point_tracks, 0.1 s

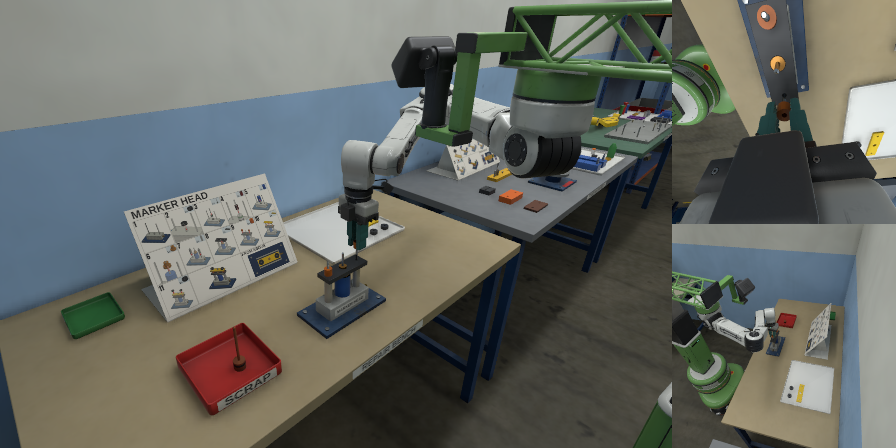R 54 47 1009, 0 89 45, -68 -33 66, 19. Base. Camera 1484, 0 -89 -45
0: (357.3, 198.1, 0.955)
1: (361.6, 243.9, 0.997)
2: (350.9, 238.5, 1.022)
base: (0.000, 0.000, 0.000)

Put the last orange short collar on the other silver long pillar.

0: (357.1, 204.9, 0.964)
1: (358.7, 248.8, 1.011)
2: (353.2, 245.9, 1.024)
